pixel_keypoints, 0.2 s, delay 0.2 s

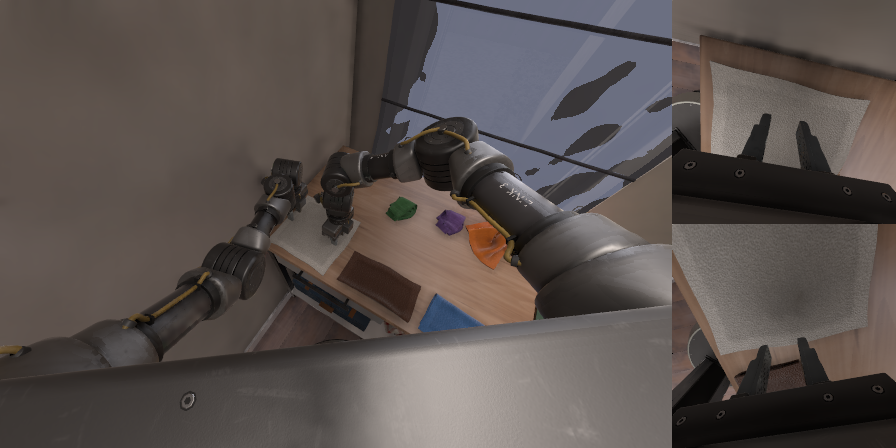R 6 43 802, 0 54 84, 54 -71 46, 35. L -147 -38 855, -6 51 86, 54 -71 46, 33. Base. Head -6 57. Camera 1490, 0 -54 -84

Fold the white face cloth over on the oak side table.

R501492536 L457456532464479528455494529 B500500500
